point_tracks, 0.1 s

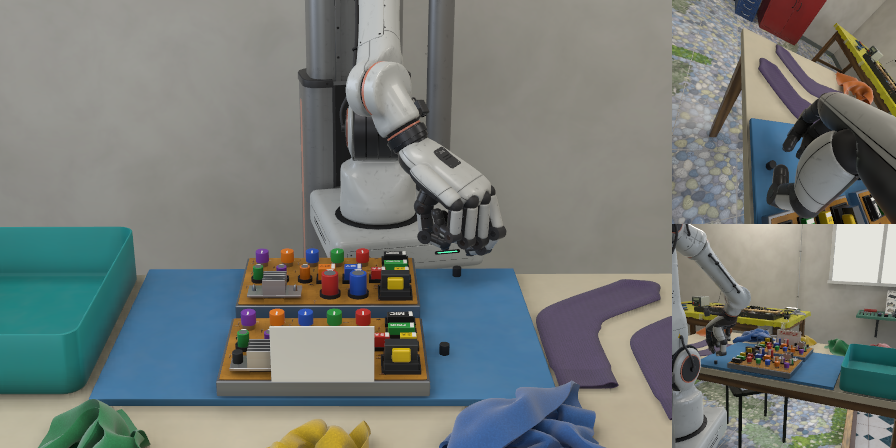R 193 48 1579, 1 93 37, 85 19 -50, 12, tips 24 42 155, 25 89 157, 9 61 105, -14 57 94, -31 56 84. Base. Camera 684, -1 -93 -37
0: (458.8, 182.4, 1.535)
1: (447.2, 251.3, 1.587)
2: (465.1, 255.4, 1.572)
3: (0.024, 0.042, 0.155)
4: (0.025, 0.089, 0.157)
5: (0.009, 0.061, 0.105)
6: (-0.014, 0.057, 0.094)
7: (-0.031, 0.056, 0.084)
base: (0.000, 0.000, 0.000)

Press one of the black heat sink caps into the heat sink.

0: (458.6, 193.6, 1.542)
1: (447.6, 262.0, 1.594)
2: (464.4, 265.9, 1.579)
3: (0.024, 0.043, 0.154)
4: (0.025, 0.088, 0.156)
5: (0.009, 0.062, 0.105)
7: (-0.030, 0.056, 0.084)
